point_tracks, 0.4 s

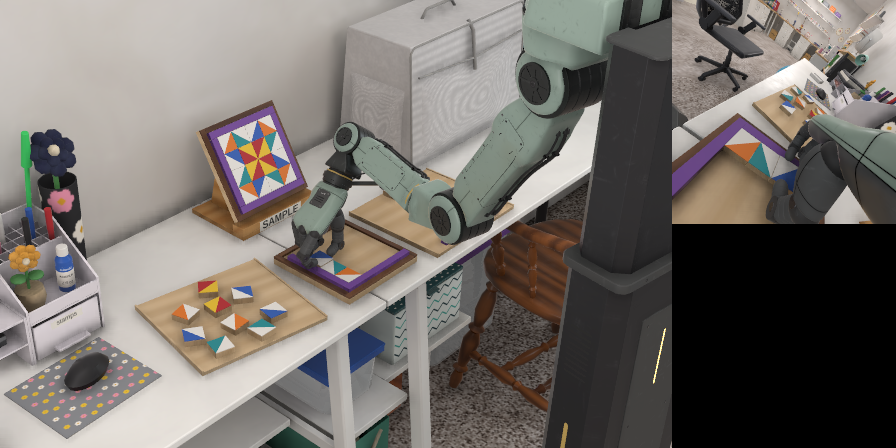R -32 79 2262, -1 85 52, -67 38 -64, 20, tips 22 29 129, 23 82 130, 8 54 76, -13 52 68. Base. Camera 1283, 1 -85 -53
0: (320.3, 211.5, 2.199)
1: (326.4, 256.4, 2.275)
2: (313.6, 264.0, 2.250)
3: (0.022, 0.029, 0.129)
4: (0.023, 0.082, 0.130)
5: (0.008, 0.054, 0.076)
6: (-0.013, 0.052, 0.068)
base: (0.000, 0.000, 0.000)

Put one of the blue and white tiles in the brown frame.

0: (320.2, 211.7, 2.199)
1: (326.5, 256.4, 2.275)
2: (313.5, 264.3, 2.250)
3: (0.022, 0.028, 0.129)
4: (0.023, 0.083, 0.131)
